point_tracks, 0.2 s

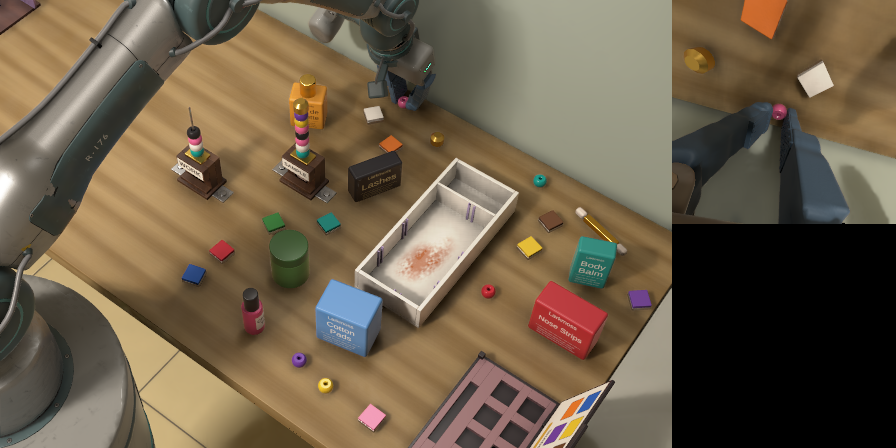R 102 -203 1584, 17 38 91, -81 -48 35, 16. Base. Camera 1176, 0 -59 -81
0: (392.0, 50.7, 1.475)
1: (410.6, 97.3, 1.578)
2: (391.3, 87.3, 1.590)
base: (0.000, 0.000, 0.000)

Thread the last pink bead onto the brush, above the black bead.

0: (392.0, 48.0, 1.471)
1: (410.2, 94.4, 1.574)
2: (393.0, 85.5, 1.585)
